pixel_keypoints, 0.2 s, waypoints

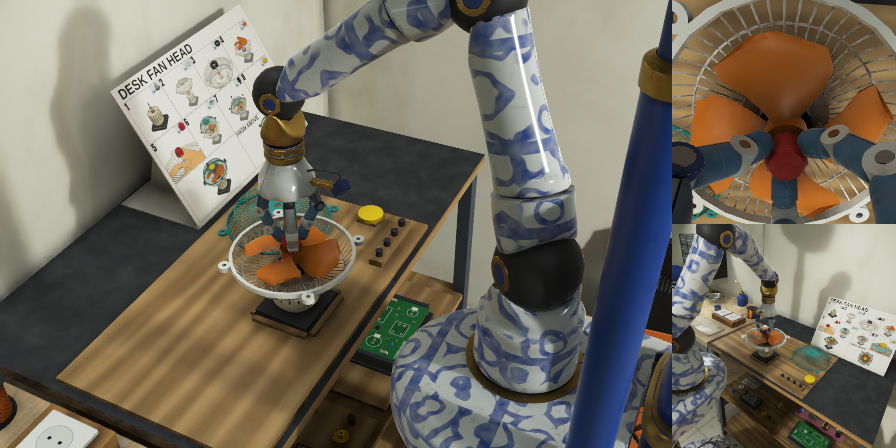R -69 20 1289, 4 80 60, -81 37 -44, 20, tips 0 -17 145, 16 9 146, -17 10 146. Base. Camera 960, -4 -79 -61

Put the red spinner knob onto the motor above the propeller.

R451424500464518493448521506t499512494i481491490m520489489 B500500500
